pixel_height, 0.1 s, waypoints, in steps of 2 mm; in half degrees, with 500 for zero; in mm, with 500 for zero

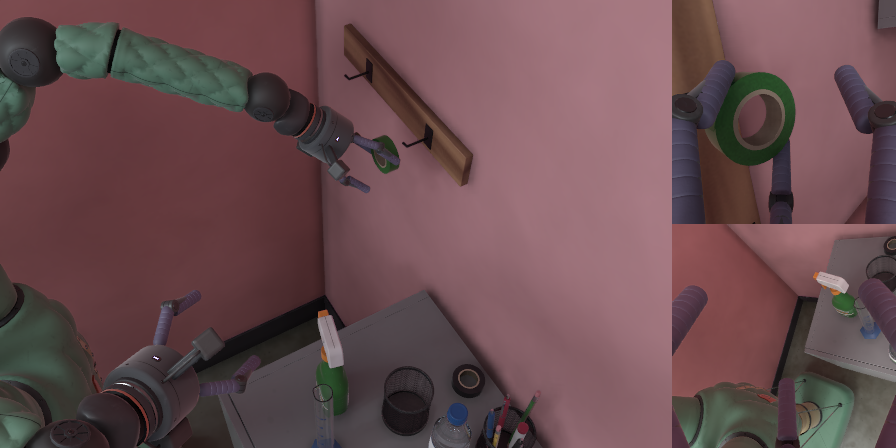R -149 732 416, 37 50 79, 90 1 -43, 102. L 66 914 864, 75 67 1, -50 57 -65, 74. Camera 2156, -1 78 63, 100 1 0

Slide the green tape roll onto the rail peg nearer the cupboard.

R212340712500500500501 L380163624502502499461
